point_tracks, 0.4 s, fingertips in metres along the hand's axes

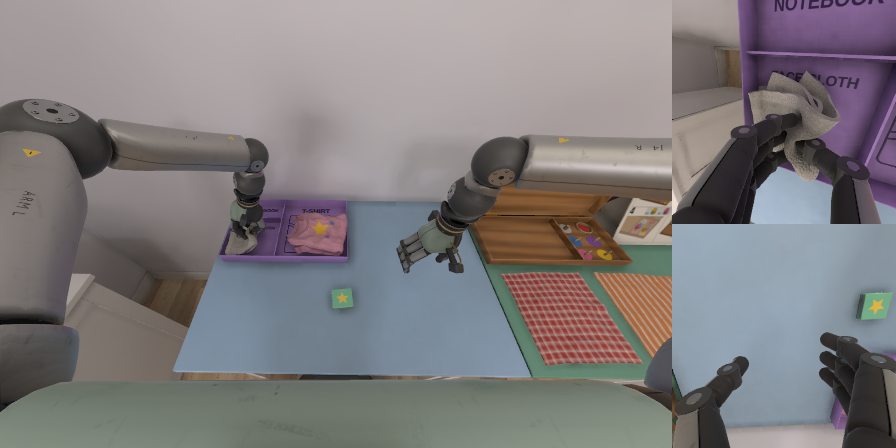R 228 94 591, -8 62 78, -99 5 -13, 82, tips 0 -51 145, 23 49 147, 0 49 147, -23 49 147. L -300 22 743, -34 58 74, 94 22 26, 5, tips 0 20 143, 23 6 144, 0 -3 148, -23 5 143. Base. Head 0 52. Camera 1451, 0 -62 -79
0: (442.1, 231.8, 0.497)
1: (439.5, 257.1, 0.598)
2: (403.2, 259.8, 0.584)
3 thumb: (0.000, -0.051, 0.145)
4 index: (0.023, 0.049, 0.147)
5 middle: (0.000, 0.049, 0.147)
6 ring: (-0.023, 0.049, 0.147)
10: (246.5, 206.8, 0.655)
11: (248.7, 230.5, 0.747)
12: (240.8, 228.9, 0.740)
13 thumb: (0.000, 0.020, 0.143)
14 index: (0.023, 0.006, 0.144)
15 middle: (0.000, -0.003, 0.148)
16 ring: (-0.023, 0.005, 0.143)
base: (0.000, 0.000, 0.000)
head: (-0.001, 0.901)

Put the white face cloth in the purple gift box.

0: (442.2, 231.8, 0.497)
1: (439.5, 257.1, 0.598)
2: (403.4, 259.7, 0.584)
10: (258.9, 210.9, 0.669)
11: (261.1, 233.9, 0.762)
12: (255.0, 232.9, 0.758)
13 thumb: (0.000, 0.000, 0.134)
14 index: (0.023, 0.013, 0.140)
15 middle: (0.000, 0.014, 0.139)
16 ring: (-0.023, 0.011, 0.140)
